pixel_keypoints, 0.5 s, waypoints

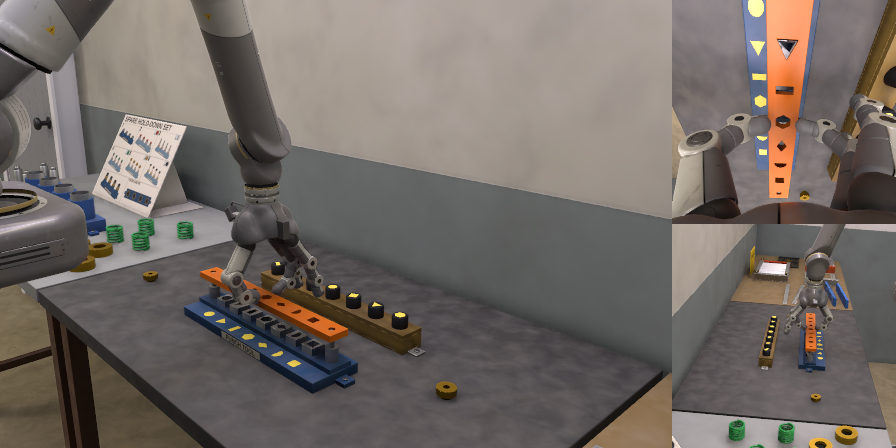R -124 129 1135, 1 96 27, 74 -19 65, 30, tips 0 -29 160, 30 94 176, 0 25 162, -30 94 176. Camera 1382, 0 -96 -29

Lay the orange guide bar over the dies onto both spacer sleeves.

R427522504422622508438613499t500520488i500500500m500469481r500500500
